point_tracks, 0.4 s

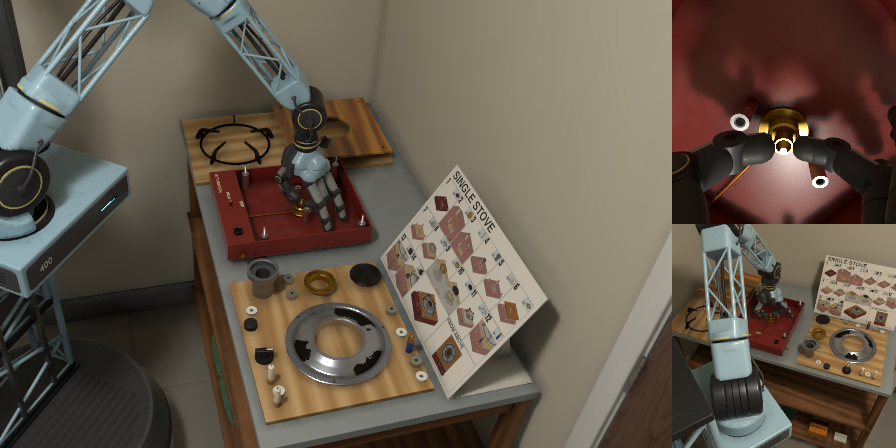R -86 -52 1890, -8 75 65, 81 43 -39, 14, tips 0 -20 157, 30 103 173, 0 18 160, -30 102 173. Base. Camera 1247, 8 -75 -65
0: (303.4, 163.9, 1.812)
1: (295.5, 199.6, 1.897)
2: (306.4, 205.3, 1.883)
3: (0.000, -0.020, 0.157)
4: (0.030, 0.103, 0.173)
5: (0.000, 0.018, 0.160)
6: (-0.030, 0.102, 0.173)
base: (0.000, 0.000, 0.000)

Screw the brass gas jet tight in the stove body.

0: (303.4, 164.1, 1.811)
1: (294.3, 199.2, 1.898)
2: (307.6, 206.1, 1.881)
3: (0.000, -0.024, 0.157)
4: (0.030, 0.111, 0.168)
5: (0.000, 0.021, 0.160)
6: (-0.030, 0.111, 0.168)
